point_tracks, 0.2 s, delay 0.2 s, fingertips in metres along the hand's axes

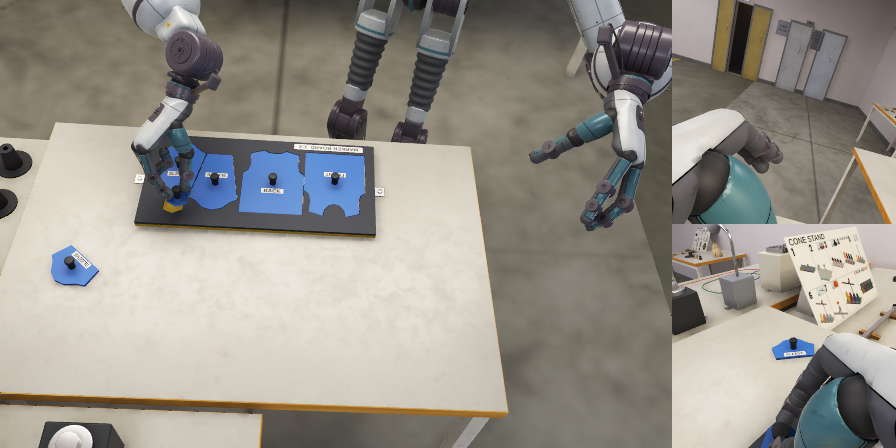R -313 -73 1274, 21 88 42, -88 36 -32, 4, tips 21 41 153, 24 75 155, 9 56 78. L 359 -62 1026, -72 63 31, -37 -71 60, 119, tips 21 13 152, 30 -130 154, 6 -130 154. Camera 1089, 7 -58 -81
0: (154.0, 127.0, 1.223)
1: (179.9, 183.3, 1.278)
2: (168.2, 187.4, 1.270)
3 thumb: (0.021, 0.041, 0.153)
4 index: (0.024, 0.075, 0.155)
5 middle: (0.009, 0.056, 0.078)
10: (629.7, 132.3, 0.990)
11: (539.6, 154.8, 1.068)
12: (591.1, 214.9, 0.985)
13 thumb: (0.021, 0.013, 0.152)
14 index: (0.030, -0.130, 0.154)
15 middle: (0.006, -0.130, 0.154)

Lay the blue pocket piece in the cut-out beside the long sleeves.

0: (148.6, 130.1, 1.243)
1: (172.9, 185.9, 1.296)
2: (163.2, 189.2, 1.290)
3 thumb: (0.022, 0.048, 0.152)
4 index: (0.024, 0.068, 0.153)
10: (629.6, 132.8, 0.990)
11: (539.6, 155.3, 1.068)
12: (591.1, 215.6, 0.986)
